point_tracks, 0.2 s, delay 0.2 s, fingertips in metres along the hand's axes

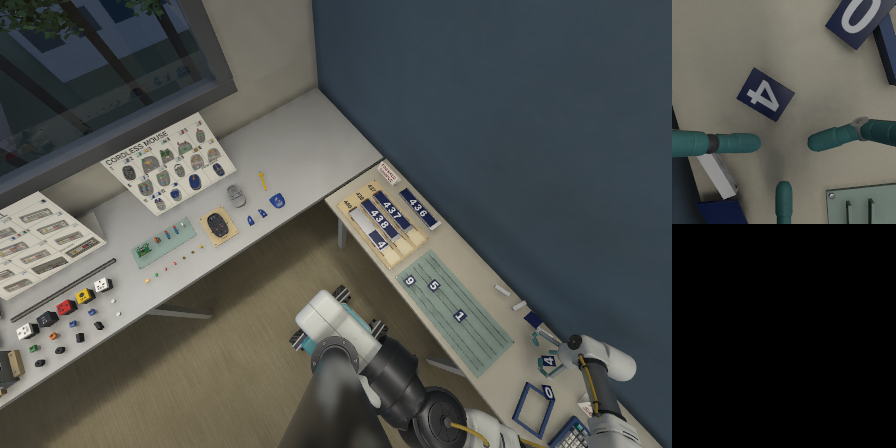R 770 486 1028, 0 35 94, -100 -2 0, 46, tips 0 -29 168, 26 15 168, -26 15 168. Base. Camera 1144, -1 -36 -93
0: (561.6, 353.9, 0.916)
1: (545.4, 350.5, 1.028)
2: (528.0, 350.2, 1.028)
3 thumb: (0.000, -0.029, 0.168)
4 index: (0.026, 0.015, 0.168)
5 middle: (-0.026, 0.015, 0.168)
base: (0.000, 0.000, 0.000)

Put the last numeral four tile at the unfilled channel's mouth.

0: (574.3, 364.3, 0.917)
1: (557.5, 360.6, 1.028)
2: (539.7, 359.6, 1.030)
4 index: (0.026, 0.014, 0.167)
